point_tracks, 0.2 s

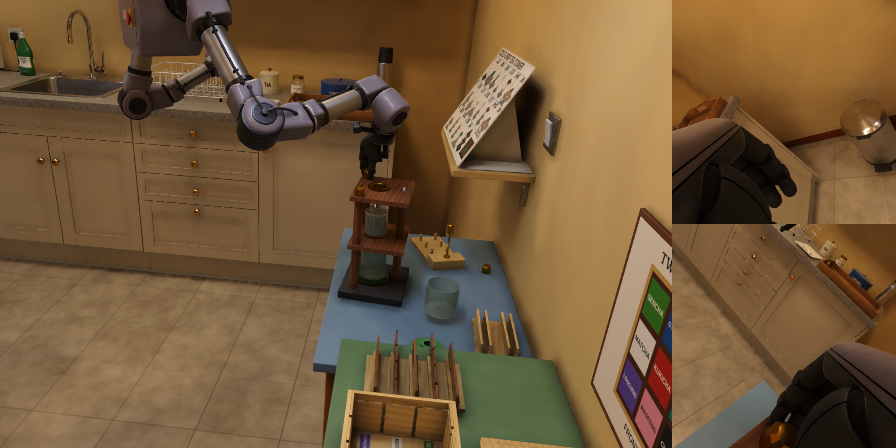R 87 -137 1534, -4 91 41, -21 -40 89, 22, tips 15 28 124, 22 65 125, 5 64 125, -11 40 64, -27 37 58. L -301 -393 2025, -5 89 46, -89 16 -42, 31, tips 15 -24 125, 23 -70 125, 5 -69 125, -11 -40 66, -27 -37 59. Base. Camera 792, 5 -91 -40
0: (370.5, 127.7, 1.486)
1: (369.5, 174.2, 1.516)
2: (365.4, 169.2, 1.553)
3: (0.015, 0.028, 0.124)
4: (0.022, 0.065, 0.125)
5: (0.005, 0.064, 0.125)
6: (-0.011, 0.040, 0.064)
7: (-0.027, 0.037, 0.058)
10: (249.1, 77.5, 1.970)
11: (242.8, 112.3, 2.014)
12: (256.4, 111.1, 2.035)
13: (0.015, -0.024, 0.125)
14: (0.023, -0.070, 0.125)
15: (0.005, -0.069, 0.125)
16: (-0.011, -0.040, 0.066)
17: (-0.027, -0.037, 0.059)
base: (0.000, 0.000, 0.000)

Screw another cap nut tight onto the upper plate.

0: (370.8, 127.7, 1.486)
1: (368.1, 173.0, 1.524)
2: (366.7, 170.3, 1.545)
3: (0.020, 0.067, 0.106)
4: (0.020, 0.046, 0.118)
5: (0.005, 0.048, 0.117)
6: (-0.011, 0.040, 0.061)
7: (-0.027, 0.038, 0.057)
10: (249.0, 77.5, 1.970)
11: (242.6, 112.3, 2.014)
12: (256.4, 111.1, 2.035)
14: (0.023, -0.069, 0.125)
16: (-0.012, -0.041, 0.065)
17: (-0.027, -0.037, 0.058)
